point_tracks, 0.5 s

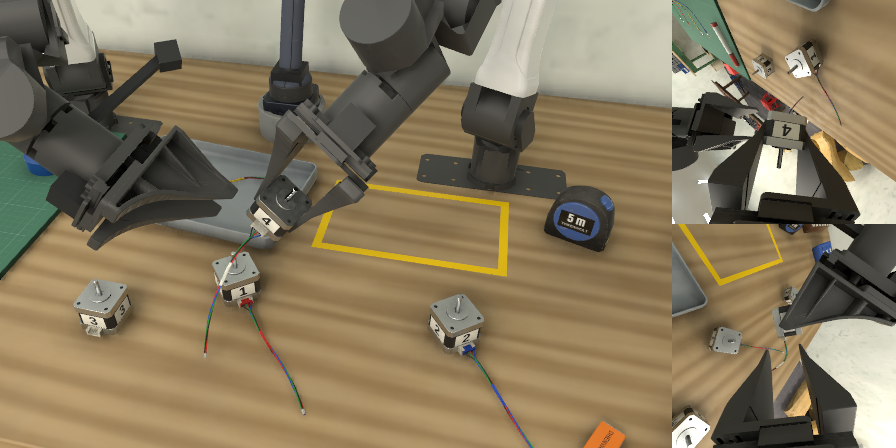R -112 -26 590, 78 59 23, 51 -38 -77, 38. L -54 -16 608, -69 72 7, 72 69 5, 42. Camera 509, 0 -77 -64
0: (105.1, 115.4, 0.563)
1: (204.9, 207.7, 0.612)
2: (227.3, 182.2, 0.568)
10: (366.1, 115.4, 0.599)
11: (302.3, 228.3, 0.609)
12: (255.9, 183.9, 0.607)

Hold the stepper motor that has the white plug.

0: (106.2, 116.5, 0.562)
1: (205.9, 209.2, 0.611)
2: (228.4, 183.5, 0.566)
10: (368.4, 110.3, 0.600)
11: (293.9, 214.1, 0.615)
12: (257.8, 174.6, 0.610)
